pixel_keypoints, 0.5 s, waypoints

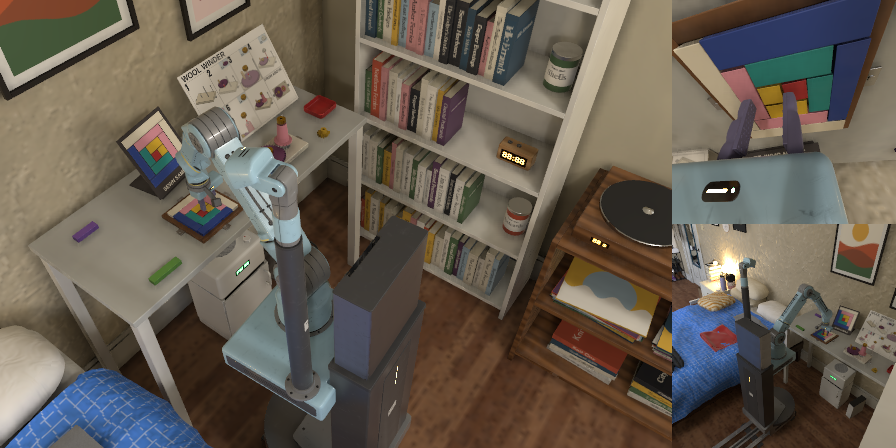R -408 -56 1892, 1 67 74, -59 60 -54, 33. Base. Camera 1393, -1 -68 -73

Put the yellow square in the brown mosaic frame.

R365407449377445450366458452
